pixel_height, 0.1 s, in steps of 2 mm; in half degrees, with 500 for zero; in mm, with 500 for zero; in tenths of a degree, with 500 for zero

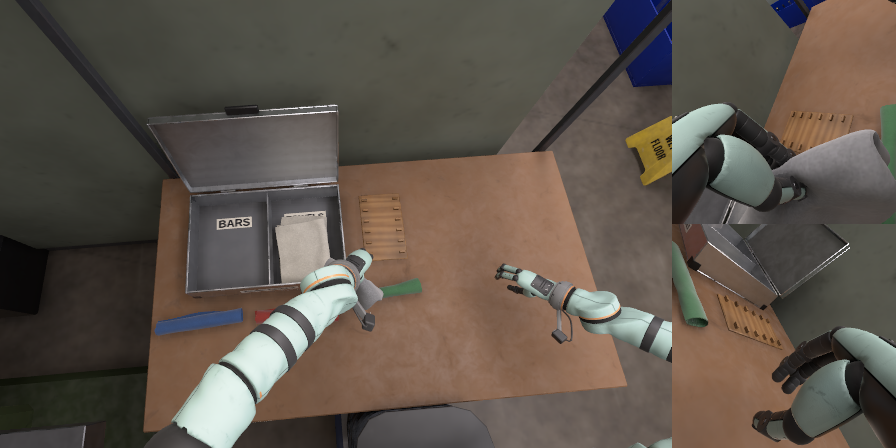R 417 929 193, -26 94 22, -71 -34 62, 28, tips 13 19 104, 18 60 105, 3 59 105. L 47 778 176, -2 100 -5, -50 -5 -87, 3, tips 9 -27 105, 18 -41 105, 2 -43 105. Base. Camera 1891, 0 94 35, 100 0 0

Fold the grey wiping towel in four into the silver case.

R505281481500500500499t500499500i500500500m500500500 L343265557499485501497t509464482i497521488m502513493 B500500500
